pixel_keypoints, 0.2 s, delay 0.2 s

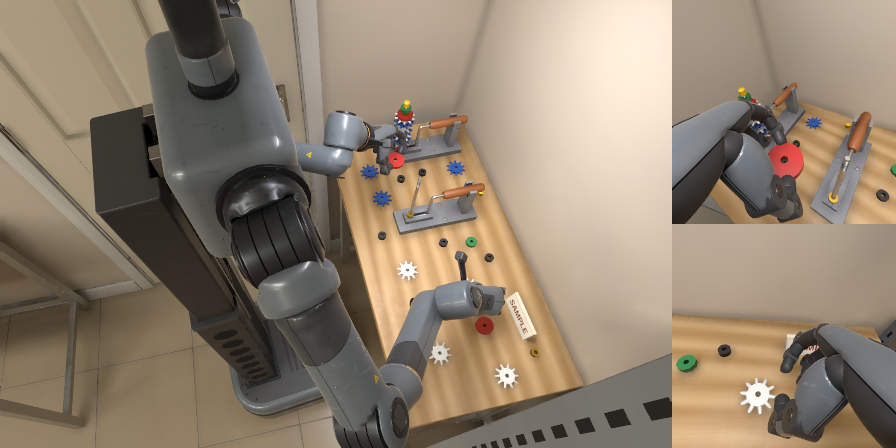R 340 163 1109, -5 4 100, 98 19 4, 14, tips 17 25 107, 26 67 109, 6 44 75, -13 40 67. L 143 -153 1110, 38 62 69, -40 78 -48, 23, tips 17 -19 108, 26 -72 109, 6 -45 64, -14 -43 56. Base. Camera 1129, -2 -49 -87

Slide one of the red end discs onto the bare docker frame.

R657607501630595500645600501t500500500i500500500m500500499r500500499 L553357489565420492569408486t502496499i500504499m500500500r500500501 B500500500
